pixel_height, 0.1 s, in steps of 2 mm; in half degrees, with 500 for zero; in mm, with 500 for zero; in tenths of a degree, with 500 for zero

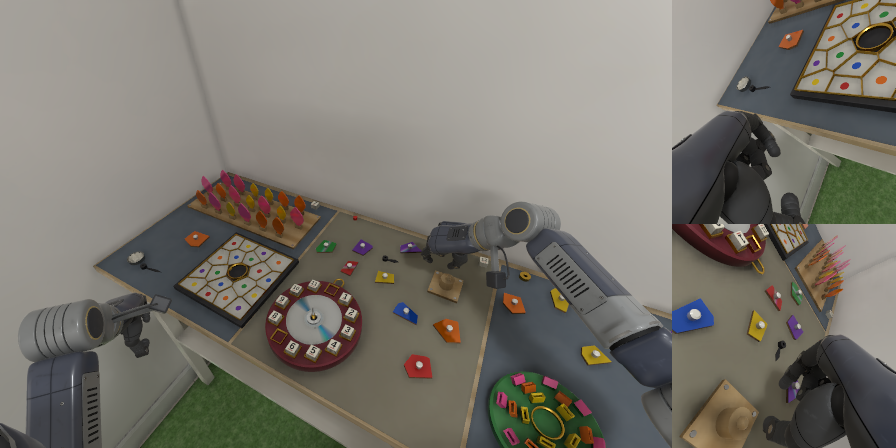R 231 556 489, 11 95 29, -92 -1 40, 19, tips 15 23 124, 15 70 125, 6 43 74, -10 40 66, -22 39 59. L -384 574 326, 0 100 0, 38 0 -93, 25, tips 16 -19 106, 16 -75 107, 6 -44 74, -10 -40 66, -21 -39 60. Base. Camera 1413, -1 66 75, 100 2 0

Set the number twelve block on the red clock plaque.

R463256426506498497500t500500500i500500500m500500500r500500499l501500500 L147333420500500500501t500501500i499500500m500500501r500500501l500500500 B500500500
